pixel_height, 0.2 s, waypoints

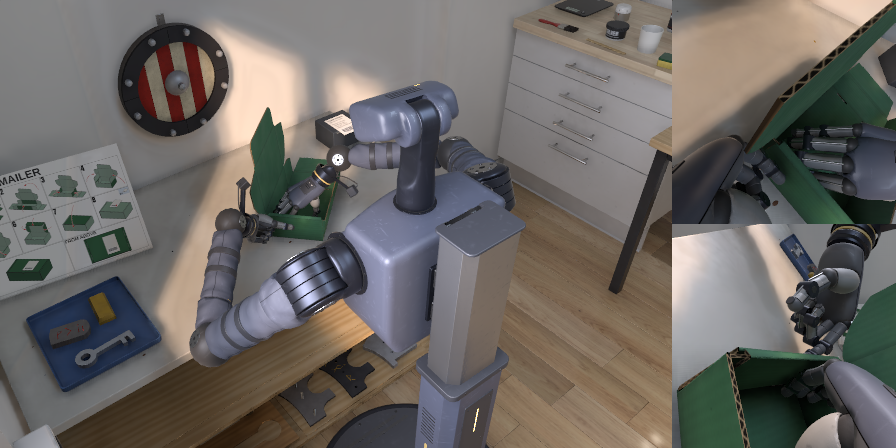R -143 1119 1379, -24 96 14, -81 -12 -57, 94, tips 16 -9 123, 20 95 126, 4 105 125, -13 107 121, -28 103 103. L -179 1072 1296, 82 47 32, 55 -49 -68, 37, tips 15 -11 125, 14 -84 125, 7 -44 74, -10 -40 65, -21 -39 59. Base. Camera 1143, -2 64 77, 100 3 0

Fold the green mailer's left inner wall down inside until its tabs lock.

R297224020503493499502t499501500i502503500m510508497r500500500l499501499 L284221077505502499510t500500500i514481498m500500500r500500500l500500500
